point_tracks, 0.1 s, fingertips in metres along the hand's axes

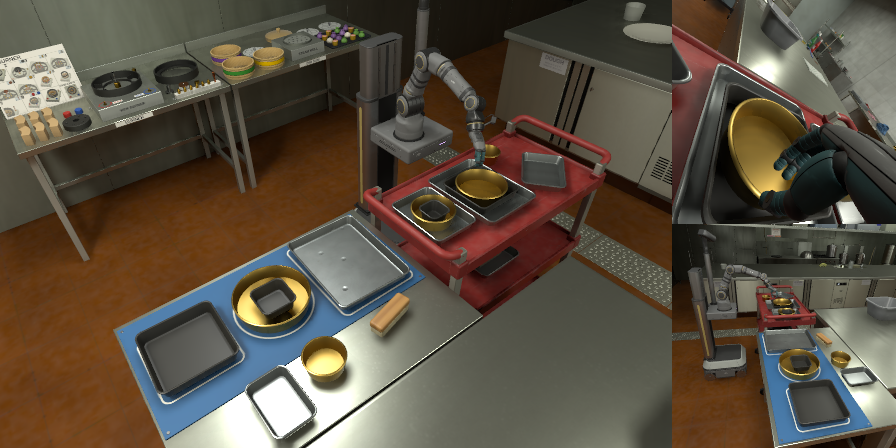R 539 -235 1812, 5 78 62, -2 62 -78, 24, tips 13 21 105, 17 58 105, 3 57 105. Base. Camera 1990, -5 -75 -66
0: (481.1, 132.9, 1.737)
1: (475.4, 158.3, 1.829)
2: (477.9, 164.3, 1.795)
3 thumb: (0.013, 0.021, 0.105)
4 index: (0.017, 0.058, 0.105)
5 middle: (0.003, 0.057, 0.105)
base: (0.000, 0.000, 0.000)

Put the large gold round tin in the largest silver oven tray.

0: (481.2, 134.7, 1.742)
1: (475.5, 159.9, 1.833)
2: (478.0, 166.0, 1.799)
3 thumb: (0.013, 0.020, 0.105)
4 index: (0.018, 0.058, 0.105)
